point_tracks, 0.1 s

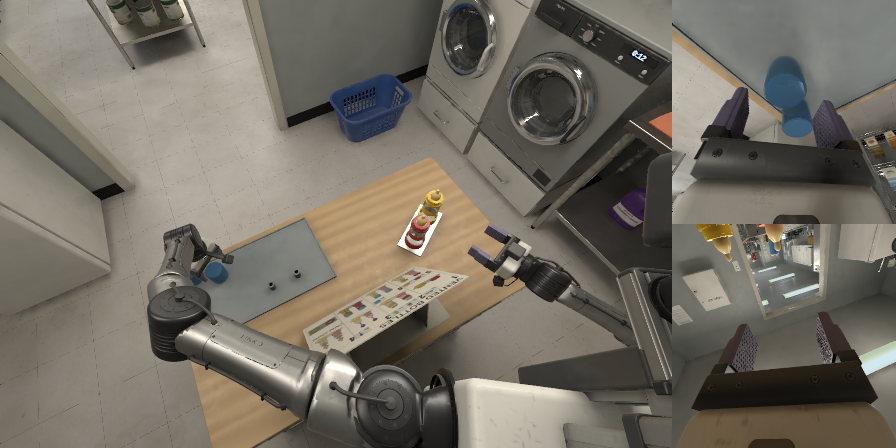R 390 44 829, -72 -56 41, -69 65 -33, 74. L -398 128 978, 4 49 87, -40 81 -43, 80. Base. Camera 1002, -4 -49 -87
0: (525.4, 267.5, 0.781)
1: (490.8, 228.2, 0.845)
2: (472.1, 251.6, 0.814)
10: (191.2, 247.7, 0.873)
11: (198.7, 277.8, 0.956)
12: (217.1, 250.4, 0.999)
base: (0.000, 0.000, 0.000)

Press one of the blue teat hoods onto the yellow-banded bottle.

0: (525.4, 267.4, 0.780)
1: (490.8, 228.1, 0.845)
2: (472.1, 251.5, 0.814)
10: (192.3, 248.7, 0.879)
11: (199.7, 278.5, 0.962)
12: (217.9, 251.3, 1.005)
